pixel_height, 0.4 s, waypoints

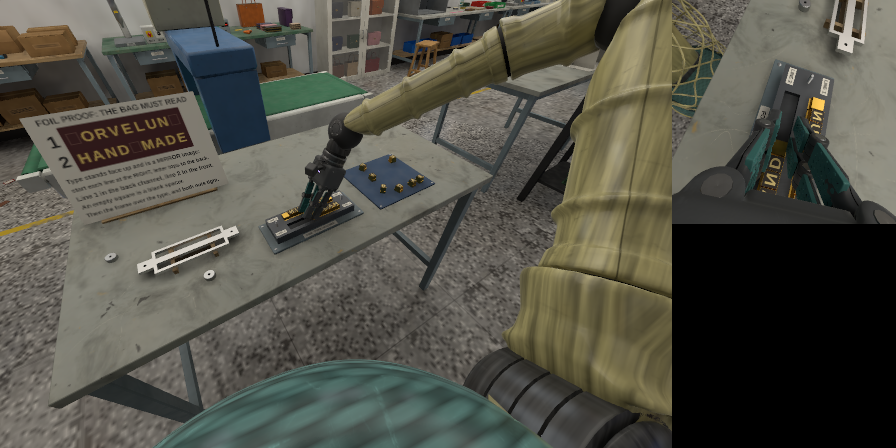R -73 479 523, -42 87 -28, -54 1 84, 19. Base. Camera 542, 0 72 70, 100 0 0

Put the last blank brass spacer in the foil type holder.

R309209062500500500510 B500500500
